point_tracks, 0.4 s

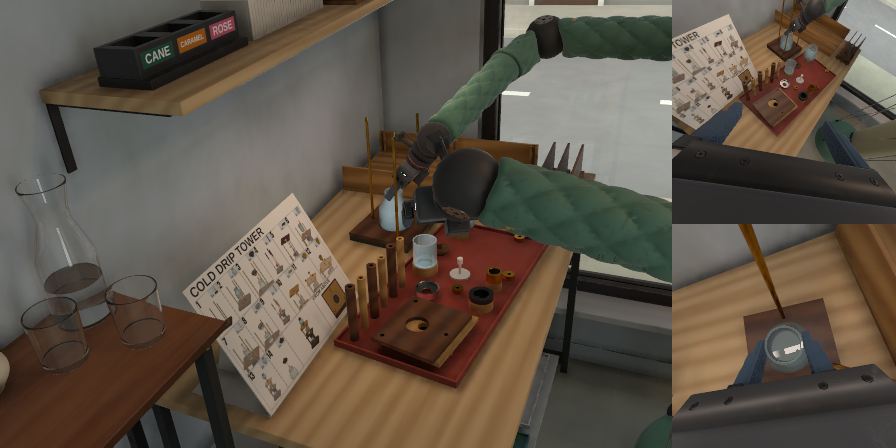R 160 -90 1780, -42 60 68, 52 -46 72, 49. L 172 -12 1014, 4 19 98, 100 -9 -2, 110. Camera 927, -9 -87 -49
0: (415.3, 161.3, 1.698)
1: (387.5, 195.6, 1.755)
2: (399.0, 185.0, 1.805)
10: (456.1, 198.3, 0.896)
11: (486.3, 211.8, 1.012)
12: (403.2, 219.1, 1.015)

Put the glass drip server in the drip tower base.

0: (415.6, 165.0, 1.703)
1: (388.6, 198.5, 1.763)
2: (398.7, 189.1, 1.807)
10: (456.2, 198.2, 0.896)
11: (486.4, 211.7, 1.012)
12: (403.3, 219.1, 1.015)
